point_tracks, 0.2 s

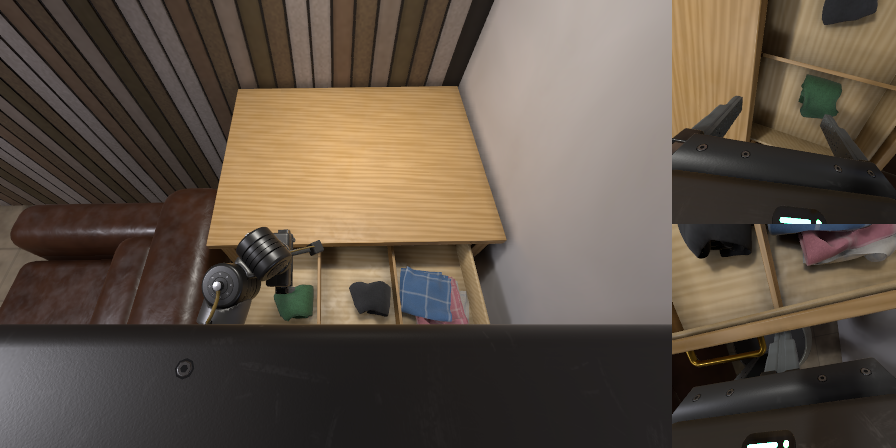R 181 355 715, -4 20 98, 100 0 4, 0. L -113 98 725, 7 22 97, 2 98 -22, 110. Base. Head 0 62. Camera 1578, 0 -47 -88
0: (426.6, 386.5, 0.597)
1: (405.6, 369.6, 0.715)
2: (413.7, 369.4, 0.715)
10: (276.3, 257.9, 0.608)
11: (288.7, 290.0, 0.711)
12: (289.6, 236.9, 0.739)
base: (0.000, 0.000, 0.000)
head: (0.000, 1.082)

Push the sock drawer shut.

0: (425.4, 377.7, 0.605)
1: (404.8, 361.1, 0.723)
2: (412.9, 360.9, 0.723)
10: (276.3, 257.9, 0.608)
11: (288.7, 289.9, 0.711)
12: (289.6, 236.9, 0.739)
